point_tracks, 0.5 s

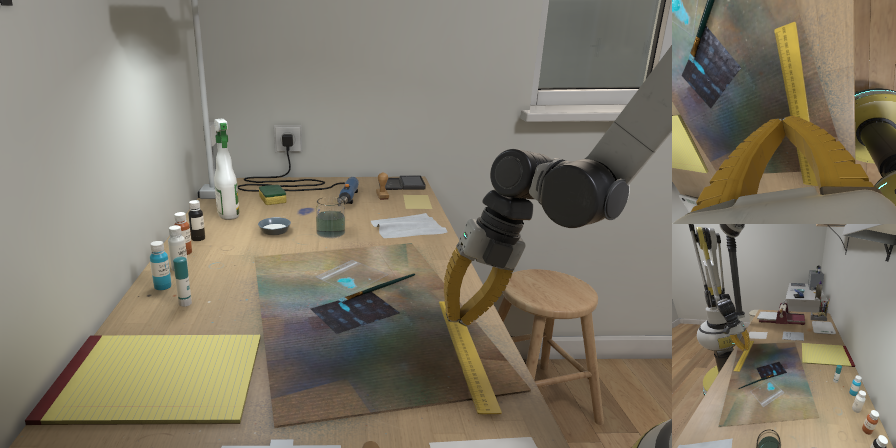R 200 157 894, -30 88 36, 95 28 10, 0. Camera 1287, -1 -93 -36
0: (484.7, 255.1, 0.851)
1: (450.2, 316.0, 0.893)
2: (461.4, 319.2, 0.895)

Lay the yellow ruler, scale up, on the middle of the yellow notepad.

0: (482.1, 264.8, 0.858)
1: (448.2, 325.1, 0.899)
2: (459.6, 328.2, 0.901)
